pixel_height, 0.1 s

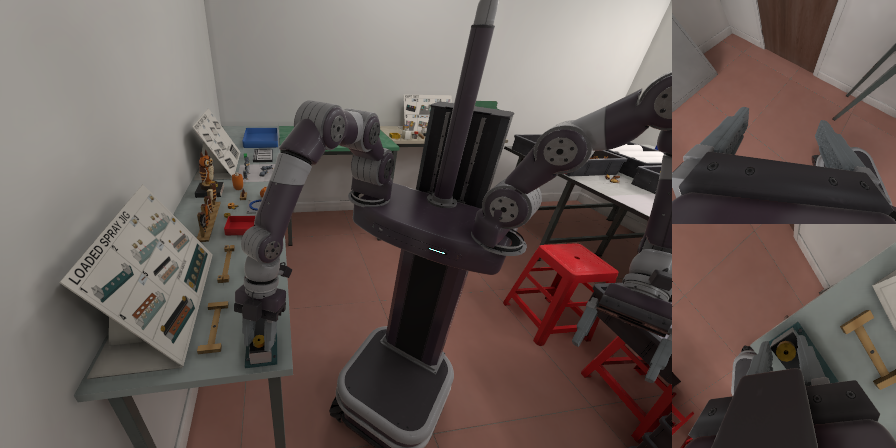R -142 577 469, -6 97 -23, -97 1 26, 37. L 513 469 370, -53 67 -53, -61 13 78, 94. Base. Camera 650, 2 51 86, 100 -4 0

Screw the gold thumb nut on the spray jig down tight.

R258339073514500496500 L611354182 B500500500
